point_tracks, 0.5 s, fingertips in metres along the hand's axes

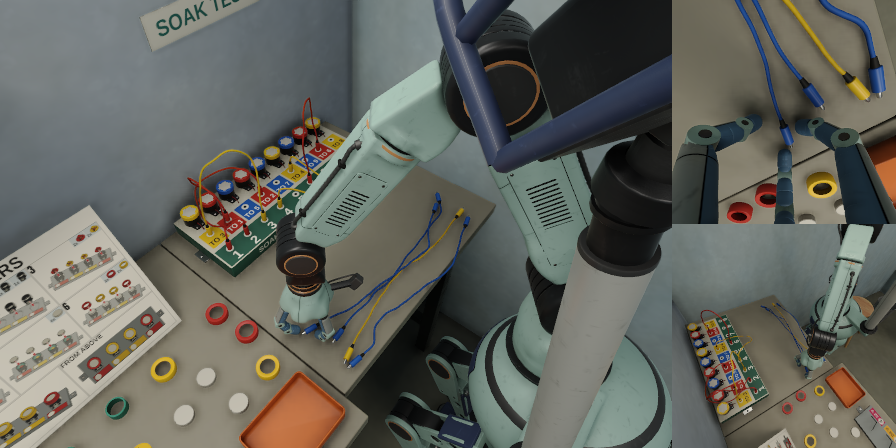R -49 194 844, 1 65 76, -25 74 -62, 42, tips 0 -36 147, 20 12 147, -23 14 145. Base. Camera 781, -3 -65 -76
0: (305.2, 290.7, 0.752)
1: (313.8, 310.0, 0.863)
2: (304.5, 338.4, 0.825)
3 thumb: (0.000, -0.036, 0.147)
4 index: (0.020, 0.012, 0.147)
5 middle: (-0.023, 0.014, 0.145)
base: (0.000, 0.000, 0.000)

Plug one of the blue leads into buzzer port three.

0: (305.7, 291.6, 0.753)
1: (313.6, 312.6, 0.861)
2: (305.7, 336.9, 0.829)
3 thumb: (0.000, -0.030, 0.149)
4 index: (0.012, 0.008, 0.149)
